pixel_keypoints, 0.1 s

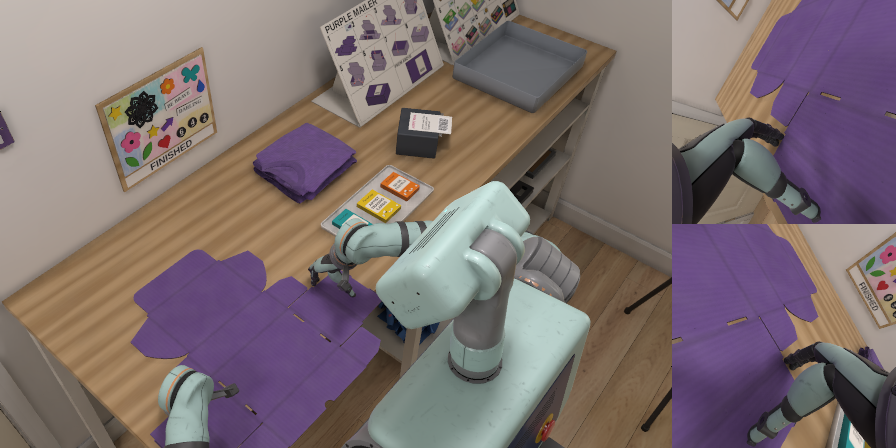R -7 141 1447, 22 69 69, -84 -23 49, 81, tips 13 -10 103, 18 89 104, 3 90 105. L -285 374 1228, 5 82 57, 61 43 -66, 81, tips 13 10 103, 18 -89 104, 4 -89 105. Base. Camera 1974, 0 -68 -73

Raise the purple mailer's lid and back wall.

R484542500515603500478585500t500500500i500500500m501498501 L338729501364819500339770500t500500500i500500500m500502501 B500500500
